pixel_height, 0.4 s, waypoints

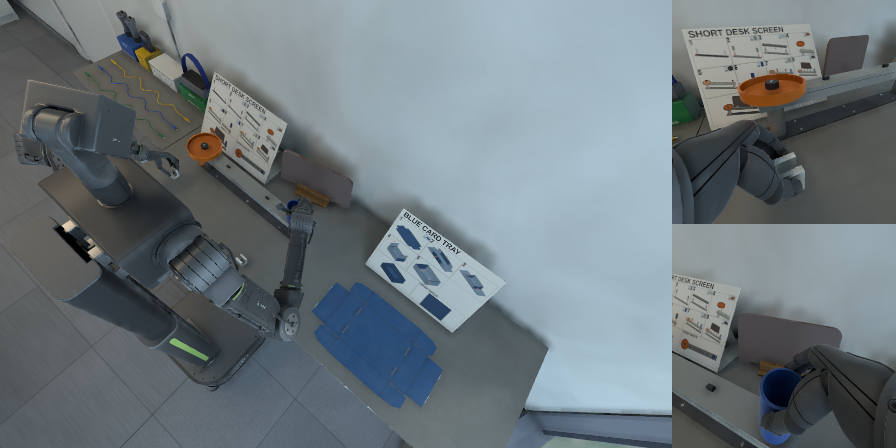R -31 1042 624, -44 84 33, 59 -1 81, 45, tips 13 9 104, 17 66 105, 3 67 105, -11 62 102, -23 62 91. L -540 1173 842, 43 82 -38, -67 0 -75, 24, tips 13 -19 105, 17 -56 105, 4 -55 105, -11 -54 102, -24 -52 92. Base. Camera 1251, 10 87 47, 99 -12 0

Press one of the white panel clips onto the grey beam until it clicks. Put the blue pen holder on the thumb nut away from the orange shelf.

R293208200500500501486t501523496i501489498m500492498r500497499l500501500 L172170079500500500485t499479494i500511497m499505499r501503499l500499500 B500500500
